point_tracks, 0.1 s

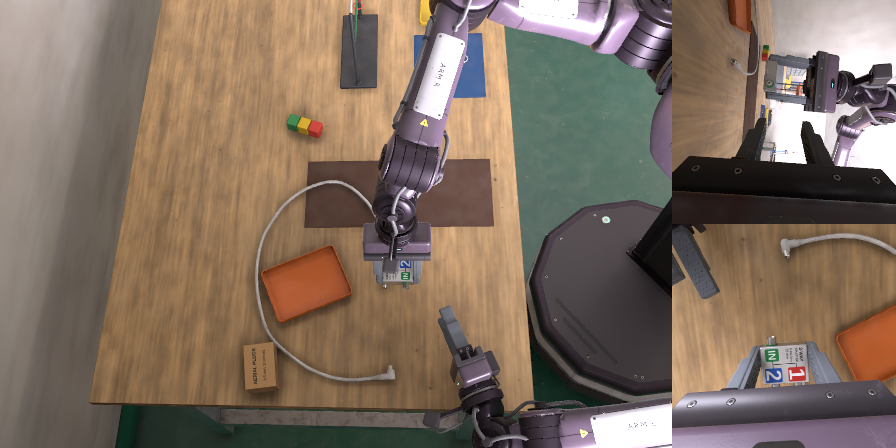R 110 92 1252, 9 64 76, -99 1 10, 54. L 186 160 1188, -33 -84 43, -9 -43 -90, 42. Camera 2024, -10 -42 -90
0: (395.7, 231.7, 1.161)
1: (418.1, 274.7, 1.249)
2: (376.1, 274.8, 1.256)
10: (474.9, 385.3, 1.136)
11: (446.5, 312.3, 1.160)
12: (444.7, 323.7, 1.216)

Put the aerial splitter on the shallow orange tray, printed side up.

0: (366.4, 230.5, 1.174)
1: (385.3, 275.4, 1.260)
2: (349.9, 270.8, 1.271)
10: (484.9, 384.7, 1.112)
11: (455.9, 310.0, 1.135)
12: (453.6, 321.7, 1.191)
